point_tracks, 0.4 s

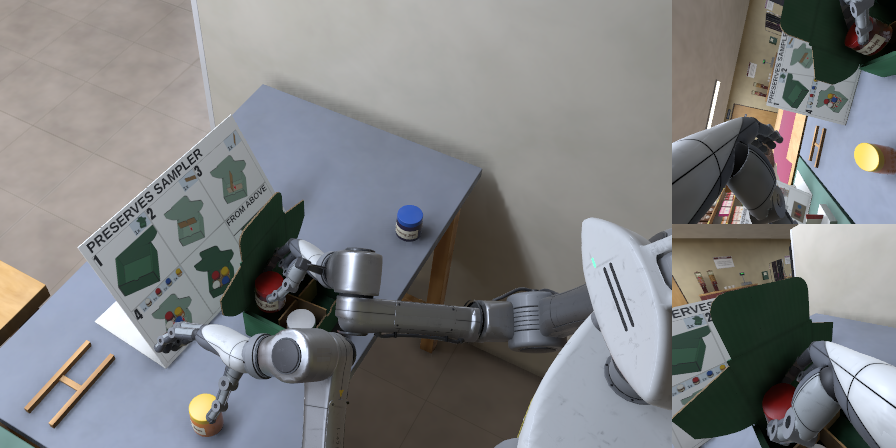R -123 108 1519, -67 55 49, -11 -73 68, 33, tips 13 16 134, 16 81 135, 7 48 68, -11 47 60. L -224 245 1272, -60 69 41, 58 73 -37, 104, tips 8 16 130, 25 -119 131, 6 -119 132, -11 -120 128. Base. Camera 1354, 0 -66 -76
0: (311.5, 245.9, 1.460)
1: (270.2, 291.6, 1.502)
2: (268.7, 269.7, 1.537)
3: (0.013, 0.016, 0.134)
4: (0.016, 0.081, 0.135)
5: (0.007, 0.048, 0.068)
6: (-0.011, 0.047, 0.060)
10: (234.5, 330.9, 1.223)
11: (212.8, 411.3, 1.249)
12: (172.6, 348.4, 1.295)
13: (0.008, 0.016, 0.130)
14: (0.025, -0.119, 0.131)
15: (0.006, -0.119, 0.132)
16: (-0.011, -0.120, 0.128)
base: (0.000, 0.000, 0.000)

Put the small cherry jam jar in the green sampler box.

0: (313.4, 263.5, 1.494)
1: (272.9, 304.6, 1.541)
2: (271.8, 289.0, 1.566)
3: (0.015, 0.035, 0.131)
4: (0.018, 0.063, 0.131)
5: (0.007, 0.048, 0.069)
10: (234.4, 331.0, 1.223)
11: (212.8, 411.4, 1.249)
12: (172.6, 348.5, 1.295)
13: (0.008, 0.015, 0.130)
